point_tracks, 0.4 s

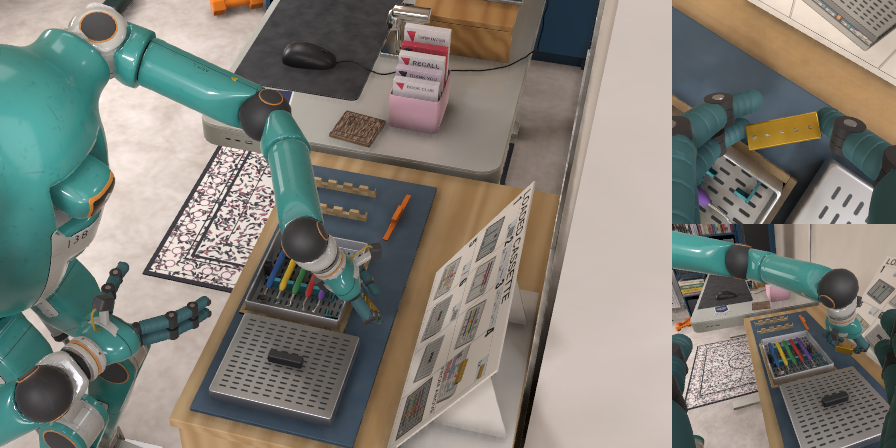R -254 96 1463, 52 -53 67, 85 37 -38, 126, tips 0 -75 146, 12 74 147, -12 74 147. L 62 138 1767, 47 48 74, 25 73 -64, 41, tips 0 31 145, 12 -22 146, -12 -32 147. Base. Camera 2110, 0 -73 -68
0: (103.2, 339.5, 1.383)
1: (120.2, 269.8, 1.491)
2: (199.9, 309.3, 1.436)
3: (0.000, -0.075, 0.146)
4: (0.012, 0.074, 0.147)
5: (-0.012, 0.074, 0.147)
10: (337.9, 271.4, 1.679)
11: (375.3, 315.9, 1.748)
12: (365.7, 288.7, 1.787)
13: (0.000, 0.031, 0.145)
14: (0.012, -0.022, 0.146)
15: (-0.012, -0.032, 0.147)
base: (0.000, 0.000, 0.000)

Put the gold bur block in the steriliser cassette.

0: (103.3, 339.3, 1.384)
1: (120.4, 269.6, 1.491)
2: (200.0, 309.1, 1.436)
10: (319.4, 242.1, 1.711)
11: (345.4, 299.9, 1.762)
12: (351.5, 281.3, 1.793)
13: (0.000, 0.022, 0.144)
14: (0.012, -0.019, 0.145)
15: (-0.012, -0.019, 0.145)
